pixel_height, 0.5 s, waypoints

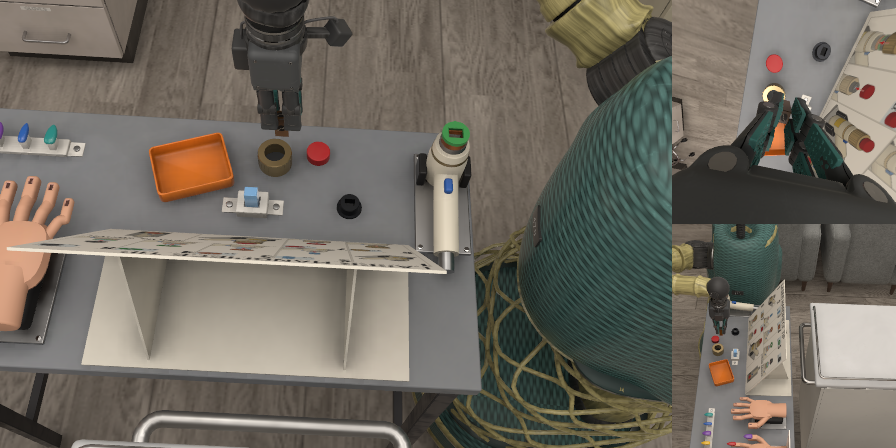R -43 692 516, 1 100 -1, -4 -1 -100, 14. Camera 844, 4 89 45, 100 -4 0

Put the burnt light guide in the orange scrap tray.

R184128104500500501495
